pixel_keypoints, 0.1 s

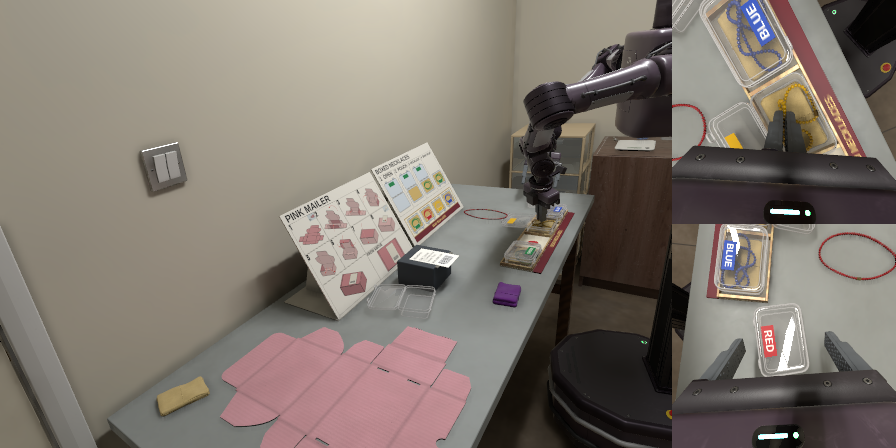R 790 -160 1612, -22 97 -4, -88 -18 44, 102. L 693 -24 1399, 29 77 56, 34 47 -82, 3. Base. Camera 605, -11 -93 -36

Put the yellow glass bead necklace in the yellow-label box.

R707393500 L703447505707494500699487509 B500500500
